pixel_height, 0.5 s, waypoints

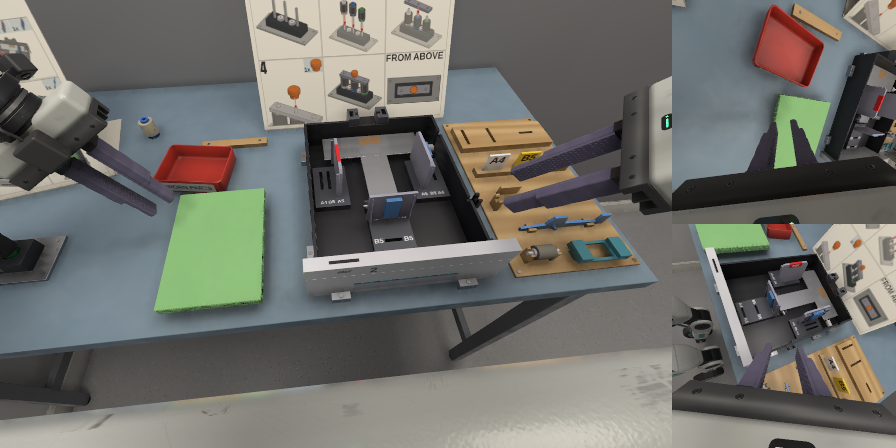R 254 311 271, -43 84 33, 40 -15 90, 44. L -277 360 287, 42 90 5, 81 -40 43, 24. Base. Head -6 56. Camera 444, 0 83 56, 100 0 0

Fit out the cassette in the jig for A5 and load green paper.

R567218105507449495500 L155199084500500500500
